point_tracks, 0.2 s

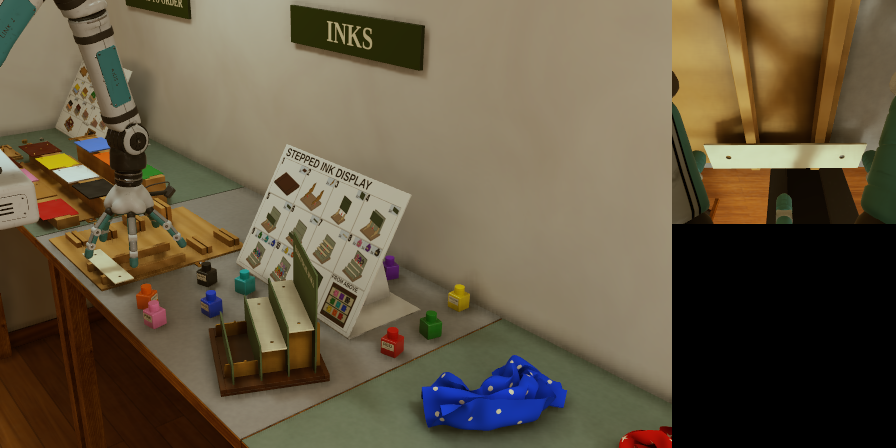R -467 51 1688, -7 94 33, -28 30 -91, 158, tips 0 -119 127, 112 -36 129, 53 72 147, -55 76 145, -85 -28 147. Base. Camera 1617, 0 -92 -38
0: (127.9, 195.0, 1.649)
1: (148.7, 233.2, 1.770)
2: (107.0, 258.9, 1.607)
3: (0.000, -0.119, 0.127)
4: (0.112, -0.036, 0.129)
5: (0.053, 0.072, 0.147)
6: (-0.055, 0.076, 0.145)
7: (-0.085, -0.028, 0.147)
base: (0.000, 0.000, 0.000)

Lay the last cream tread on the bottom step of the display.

0: (128.8, 202.1, 1.655)
1: (149.5, 239.7, 1.776)
2: (108.0, 266.0, 1.613)
5: (0.053, 0.073, 0.147)
7: (-0.085, -0.027, 0.147)
